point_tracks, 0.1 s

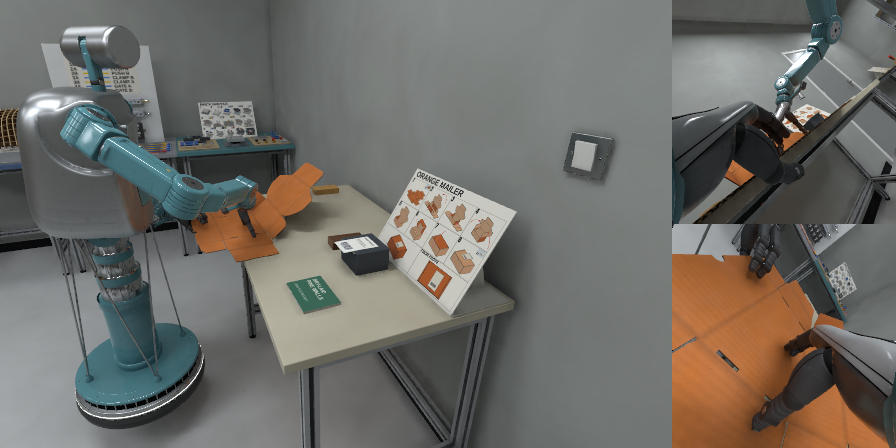R -324 15 1404, 17 85 49, -43 -38 82, 96, tips 15 -14 122, 21 106 124, 4 107 125. L -523 10 1446, 76 65 -8, -52 67 53, 45, tips 15 -17 124, 21 -77 125, 5 -76 125. Base. Camera 1366, 1 -92 -40
0: (238.9, 198.7, 1.345)
1: (252.4, 233.3, 1.357)
2: (244.7, 221.2, 1.451)
3: (0.015, -0.014, 0.122)
4: (0.021, 0.106, 0.124)
5: (0.004, 0.107, 0.125)
10: (176.9, 205.5, 1.456)
11: (196.5, 231.1, 1.463)
12: (202.1, 219.8, 1.428)
13: (0.015, -0.017, 0.124)
14: (0.021, -0.077, 0.125)
15: (0.005, -0.076, 0.125)
base: (0.000, 0.000, 0.000)

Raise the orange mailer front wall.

0: (239.3, 201.3, 1.346)
1: (252.3, 235.6, 1.361)
2: (244.9, 223.7, 1.451)
3: (0.017, -0.007, 0.124)
5: (0.004, 0.106, 0.125)
10: (177.3, 198.7, 1.437)
11: (195.6, 226.1, 1.454)
12: (202.8, 215.9, 1.420)
